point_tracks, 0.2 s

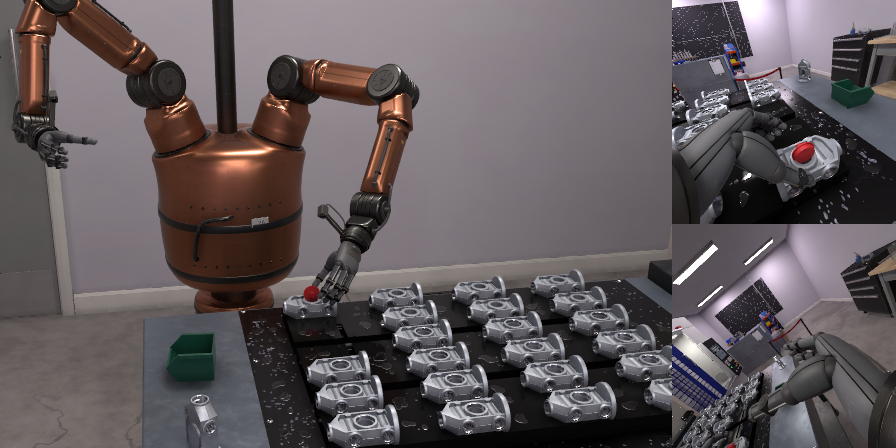R -521 -154 1717, 94 17 -28, -33 34 -88, 81, tips 13 -10 103, 18 89 104, 3 90 105, -11 90 102. L -32 132 1717, -62 78 6, -20 -23 95, 69, tips 13 2 105, 18 -80 105, 3 -80 105, -10 -81 102. Camera 747, 1 -94 -33
0: (27.1, 138.6, 1.751)
1: (91.4, 140.4, 1.761)
2: (61.9, 153.6, 1.672)
3: (0.013, -0.010, 0.103)
4: (0.018, 0.089, 0.104)
5: (0.003, 0.090, 0.105)
6: (-0.011, 0.090, 0.102)
10: (356.1, 241.8, 1.710)
11: (315.2, 281.6, 1.760)
12: (323.2, 294.9, 1.675)
13: (0.013, 0.002, 0.105)
14: (0.018, -0.080, 0.105)
15: (0.003, -0.080, 0.105)
16: (-0.010, -0.081, 0.102)

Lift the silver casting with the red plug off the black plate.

0: (27.1, 138.5, 1.751)
1: (91.5, 140.4, 1.761)
2: (61.9, 153.5, 1.672)
10: (352.5, 250.5, 1.717)
11: (311.9, 289.9, 1.767)
12: (319.6, 303.6, 1.682)
14: (0.018, -0.081, 0.105)
15: (0.003, -0.081, 0.105)
